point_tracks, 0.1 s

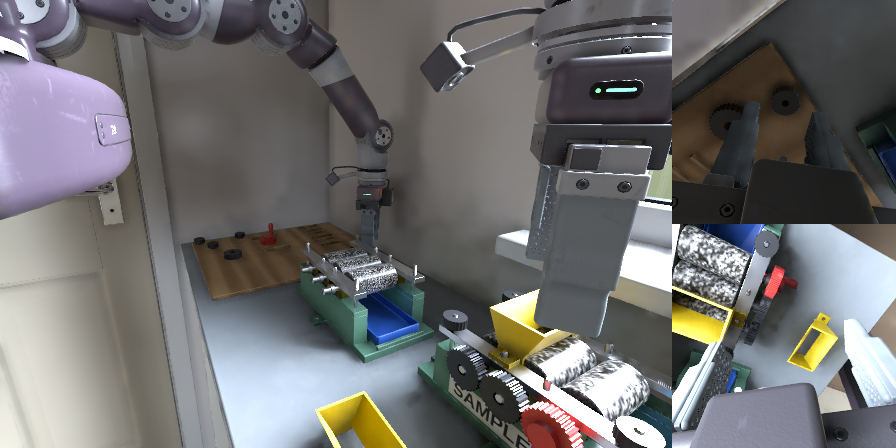R 146 31 221, 0 96 29, -44 26 -86, 94. L 77 30 759, -1 96 28, -28 26 -92, 39. Base. Camera 304, 0 -96 -28
0: (596.5, 72.6, 0.187)
1: (546.8, 243.0, 0.270)
2: (569.1, 311.5, 0.173)
10: (370.9, 183.8, 0.725)
11: (366.3, 240.5, 0.731)
12: (371.3, 232.5, 0.786)
base: (0.000, 0.000, 0.000)

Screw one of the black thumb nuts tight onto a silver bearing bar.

0: (596.8, 72.8, 0.187)
1: (547.1, 243.2, 0.270)
2: (569.5, 311.6, 0.173)
10: (370.7, 183.7, 0.725)
11: (366.1, 240.4, 0.731)
12: (371.1, 232.4, 0.786)
